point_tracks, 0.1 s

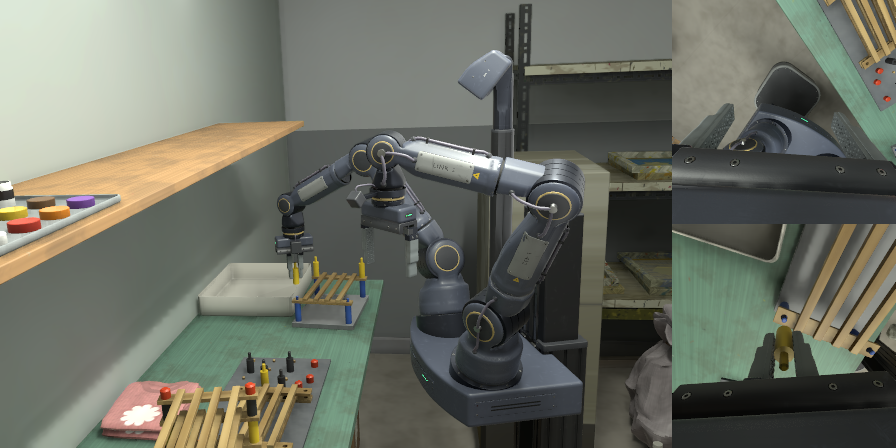R -123 154 1991, 4 97 24, 97 -9 21, 18. L 105 77 1267, 4 97 24, -62 -17 77, 110. Base. Camera 793, -4 -97 -24
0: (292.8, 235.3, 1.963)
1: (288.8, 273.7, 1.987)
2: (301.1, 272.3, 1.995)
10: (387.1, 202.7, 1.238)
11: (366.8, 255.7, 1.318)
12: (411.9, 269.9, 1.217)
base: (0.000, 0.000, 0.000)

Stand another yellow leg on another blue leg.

0: (292.6, 238.1, 1.965)
1: (291.5, 276.0, 1.991)
2: (298.0, 275.3, 1.995)
10: (387.1, 202.7, 1.238)
11: (366.9, 255.7, 1.317)
12: (412.0, 269.9, 1.217)
